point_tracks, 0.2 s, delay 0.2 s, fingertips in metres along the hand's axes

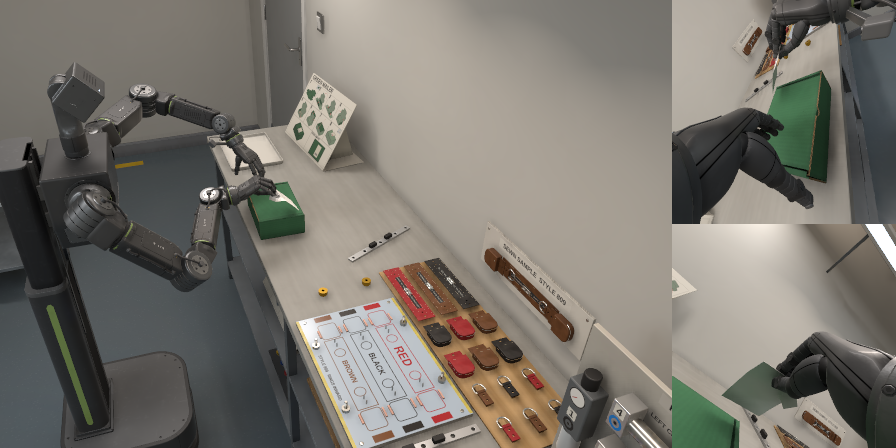R -209 -109 1889, 82 27 51, 48 -81 -34, 0, tips 14 34 104, 19 41 105, 4 43 104, -10 39 101, -23 39 92. L -317 -170 2055, -1 84 55, -85 -29 43, 81, tips 12 10 103, 18 -89 104, 4 -89 106, -11 -90 102, -24 -88 86. Base. Camera 1947, 1 -83 -55
0: (238.3, 178.4, 1.828)
1: (270.0, 192.2, 1.892)
2: (272.7, 187.1, 1.886)
3 thumb: (0.014, 0.034, 0.104)
4 index: (0.019, 0.041, 0.105)
5 middle: (0.004, 0.043, 0.104)
6 ring: (-0.010, 0.039, 0.101)
7 little: (-0.023, 0.039, 0.092)
10: (243.6, 144.5, 1.990)
11: (235.2, 171.7, 2.077)
12: (257.4, 178.8, 2.034)
13 thumb: (0.012, 0.010, 0.103)
14 index: (0.018, -0.089, 0.104)
15 middle: (0.004, -0.089, 0.106)
16 ring: (-0.011, -0.090, 0.102)
17 little: (-0.024, -0.088, 0.086)
base: (0.000, 0.000, 0.000)

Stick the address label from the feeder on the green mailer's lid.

0: (238.4, 178.5, 1.827)
1: (270.1, 192.3, 1.892)
2: (272.8, 187.2, 1.885)
3 thumb: (0.015, 0.049, 0.098)
4 index: (0.017, 0.033, 0.102)
5 middle: (0.004, 0.037, 0.101)
7 little: (-0.023, 0.040, 0.092)
10: (243.6, 144.5, 1.989)
11: (235.2, 171.6, 2.076)
12: (257.4, 178.9, 2.033)
13 thumb: (0.012, 0.010, 0.104)
15 middle: (0.004, -0.089, 0.105)
base: (-0.001, 0.062, -0.002)
